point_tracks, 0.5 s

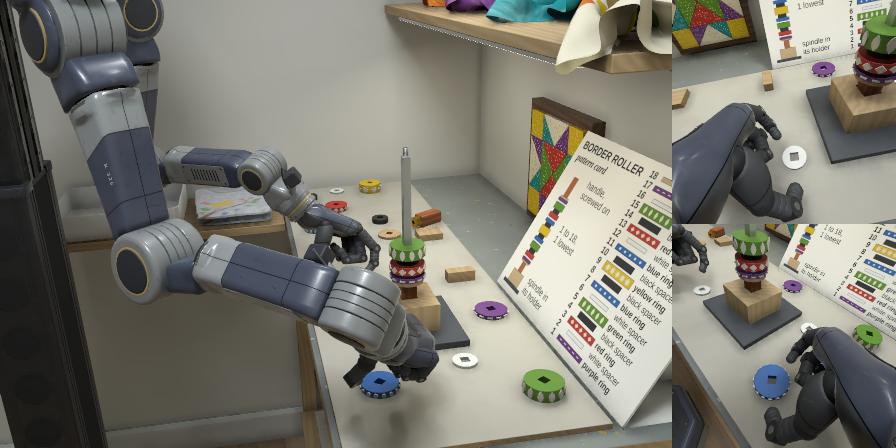R 56 190 887, -24 70 67, 80 -25 55, 39, tips 15 10 115, 15 84 116, 6 44 74, -10 41 66, -21 39 59. L 23 90 1172, 19 98 -11, -95 15 -26, 38, tips 15 -10 115, 15 -82 115, 7 -43 74, -10 -40 66, -21 -39 59. Base. Camera 544, -5 -93 -35
0: (406.6, 312.4, 0.807)
1: (360.3, 377.7, 0.871)
2: (394.9, 360.8, 0.904)
3: (0.015, 0.010, 0.115)
4: (0.015, 0.084, 0.116)
5: (0.006, 0.044, 0.074)
6: (-0.010, 0.041, 0.066)
7: (-0.021, 0.039, 0.059)
10: (335.5, 207.3, 1.185)
11: (332.5, 278.3, 1.164)
12: (364.5, 272.5, 1.179)
13: (0.015, -0.010, 0.115)
14: (0.015, -0.082, 0.115)
15: (0.007, -0.043, 0.074)
16: (-0.010, -0.040, 0.066)
17: (-0.021, -0.039, 0.059)
base: (0.000, 0.000, 0.000)

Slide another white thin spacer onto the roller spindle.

0: (406.9, 312.6, 0.807)
1: (360.4, 377.8, 0.871)
2: (395.2, 360.8, 0.904)
3: (0.015, 0.010, 0.116)
4: (0.015, 0.083, 0.116)
6: (-0.010, 0.040, 0.065)
7: (-0.022, 0.039, 0.058)
10: (346.6, 227.8, 1.185)
11: (346.7, 298.5, 1.166)
12: (372.7, 293.6, 1.178)
13: (0.016, -0.017, 0.108)
14: (0.016, -0.077, 0.108)
17: (-0.021, -0.039, 0.060)
